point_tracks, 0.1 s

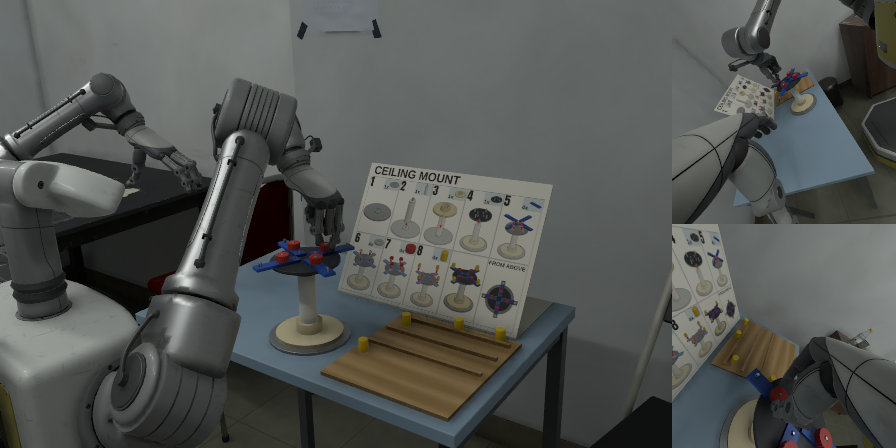R -19 33 1266, 4 95 32, 65 22 -73, 9, tips 16 32 134, 17 67 135, 7 49 67, -11 47 60. L -393 -71 1483, 5 95 31, -92 -8 37, 104, tips 6 35 118, 25 -136 118, 7 -137 118, -12 -138 114. Base. Camera 611, -5 -95 -31
0: (322.0, 179.0, 1.228)
1: (320.2, 238.5, 1.277)
2: (330.0, 242.1, 1.255)
3: (0.016, 0.032, 0.134)
4: (0.017, 0.067, 0.135)
5: (0.007, 0.049, 0.067)
6: (-0.011, 0.047, 0.060)
10: (150.9, 137.4, 1.446)
11: (135.3, 189.3, 1.506)
12: (181.3, 192.5, 1.460)
13: (0.006, 0.035, 0.118)
14: (0.025, -0.136, 0.118)
15: (0.007, -0.137, 0.118)
16: (-0.012, -0.138, 0.114)
base: (0.000, 0.000, 0.000)

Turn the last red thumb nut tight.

0: (321.9, 177.8, 1.228)
1: (322.3, 237.9, 1.273)
2: (328.0, 240.6, 1.257)
4: (0.017, 0.066, 0.135)
5: (0.007, 0.049, 0.068)
6: (-0.011, 0.046, 0.061)
10: (150.7, 137.4, 1.445)
11: (135.2, 189.3, 1.505)
12: (181.2, 192.5, 1.459)
13: (0.006, 0.035, 0.117)
